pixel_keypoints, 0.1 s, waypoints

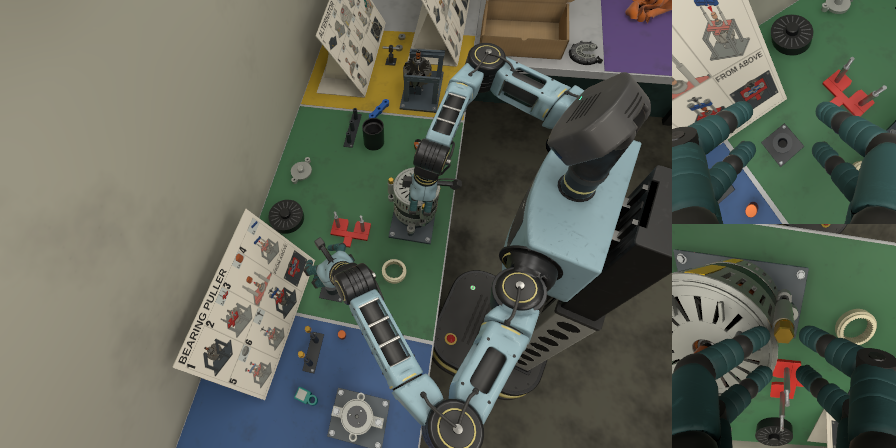R 226 -54 1162, 4 45 89, -10 89 -45, 21, tips 19 -18 130, 19 19 131, -19 18 131, -19 -18 131. L -28 94 1051, -30 -11 95, 81 -56 19, 47, tips 19 32 131, 19 -32 131, -19 -32 131, -19 32 131. Base. Camera 1198, -12 -46 -88

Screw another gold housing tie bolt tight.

R588435496579466492585480495t500500500i500500500m500500500r500500499 L503570500499543500477565500t500500500i500500500m500500500r500500500 B500500500
